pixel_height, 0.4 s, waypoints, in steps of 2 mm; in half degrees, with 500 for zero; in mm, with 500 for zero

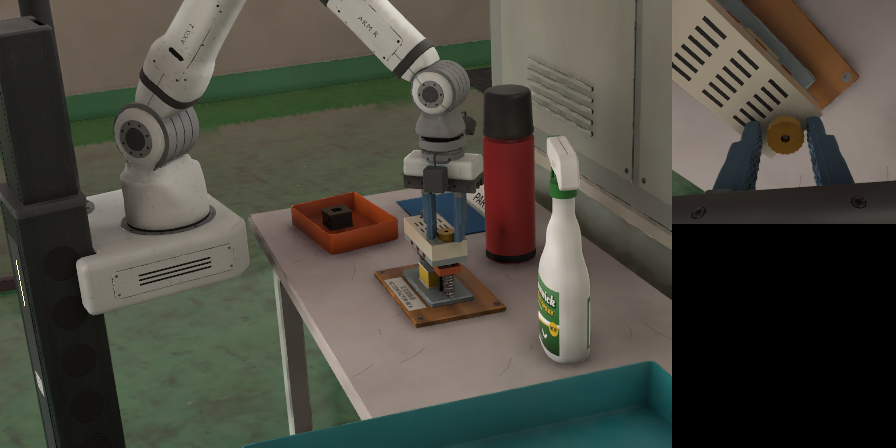R 119 628 1585, -1 100 0, 91 0 -42, 34. Camera 1553, -3 36 93, 100 8 0

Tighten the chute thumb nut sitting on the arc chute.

R445230463501406500500
